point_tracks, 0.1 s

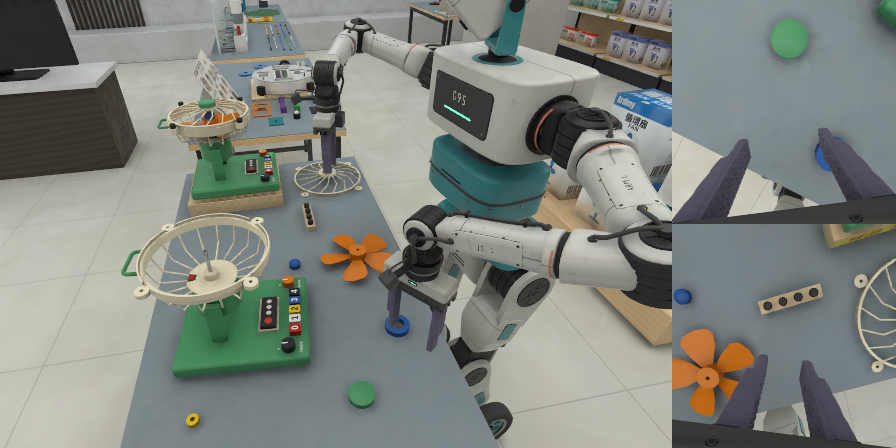R -18 -173 1169, 3 81 59, 24 -57 78, 38. L 153 216 806, 2 81 58, -74 -38 55, 80. Base. Camera 756, -2 -81 -59
0: (327.2, 124.5, 1.099)
1: (326.1, 168.3, 1.146)
2: (331.1, 159.2, 1.192)
10: (417.3, 287.5, 0.736)
11: (390.9, 317.7, 0.833)
12: (433.0, 343.8, 0.778)
base: (0.000, 0.000, 0.000)

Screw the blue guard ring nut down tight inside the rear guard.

0: (327.0, 124.6, 1.099)
1: (326.0, 168.4, 1.146)
2: (331.0, 159.3, 1.192)
10: (407.4, 277.3, 0.796)
11: (384.2, 306.2, 0.895)
12: (422.6, 329.9, 0.839)
